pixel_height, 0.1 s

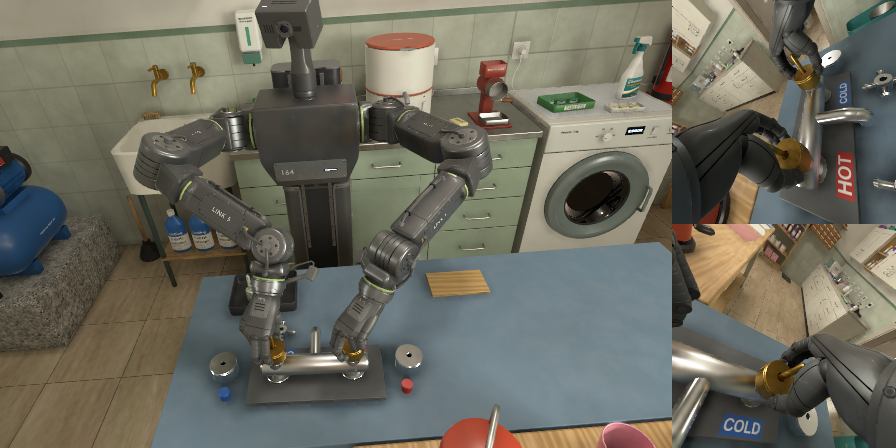R -160 645 515, 0 100 0, -30 0 -95, 36, tips 8 15 104, 20 64 105, 5 62 105, -9 36 47, -18 35 43. L -6 644 515, 0 100 0, 74 0 67, 37, tips 13 -14 104, 21 -63 105, 5 -63 105, -9 -36 47, -18 -35 43. Base. Camera 735, -3 57 82, 100 6 0

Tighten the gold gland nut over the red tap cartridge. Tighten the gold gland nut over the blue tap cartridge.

R272348090500515500484t516535487i498480495m499485494r500499500l500500500 L351345090500514500485t504463487i498518495m500517494r500501500l500500500 B500500500
